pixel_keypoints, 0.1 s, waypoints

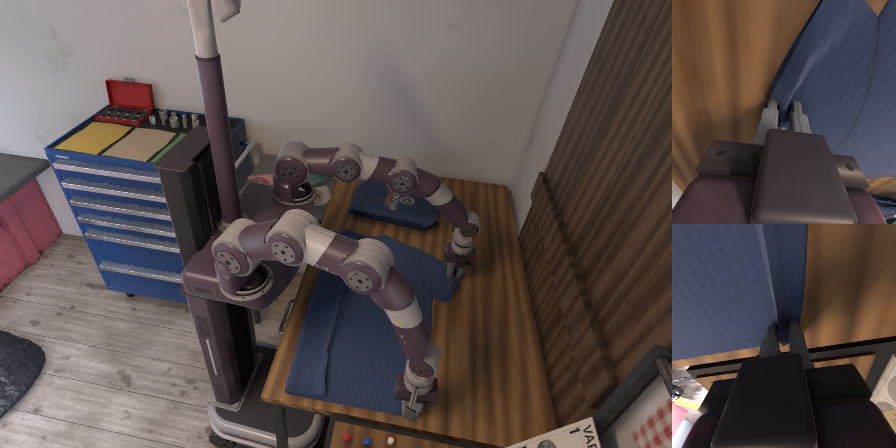R 191 471 1090, -3 77 64, 98 14 -13, 18. L 403 173 1463, -3 77 64, -98 -15 13, 20. Base. Camera 1865, 3 -77 -64

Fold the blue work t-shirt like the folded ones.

R578737501566771501577775502 L621536502610573502619575503 B501500500
